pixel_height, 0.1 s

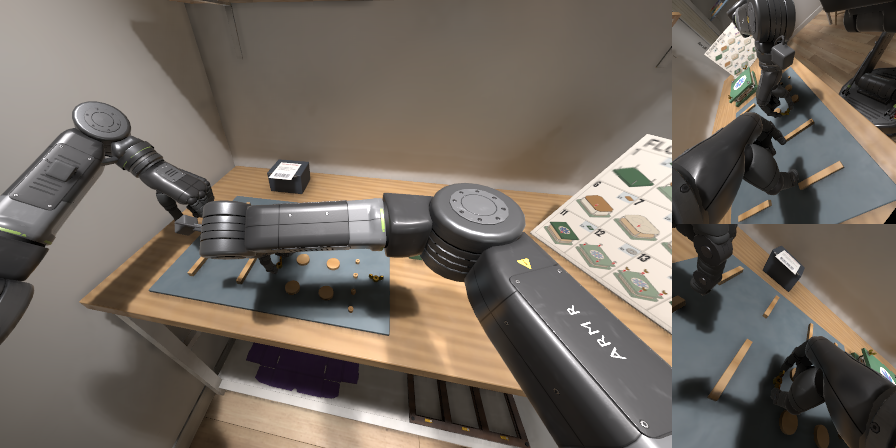R -131 397 334, 1 100 2, 24 -3 97, 15, tips 15 26 124, 16 69 125, 7 43 69, -9 40 61, -21 40 55. L -298 321 368, 3 100 -1, -98 3 18, 27, tips 15 -18 124, 15 -77 125, 6 -43 74, -10 -40 66, -21 -39 59. Base. Head 0 30. Camera 435, 0 65 76, 100 0 0

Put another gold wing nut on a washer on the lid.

R275249075500500500485t501512497i501489497m500500498r500500497l500500499 L198225114500500500501t500500500m500500500r500500500l499500500 B500500500
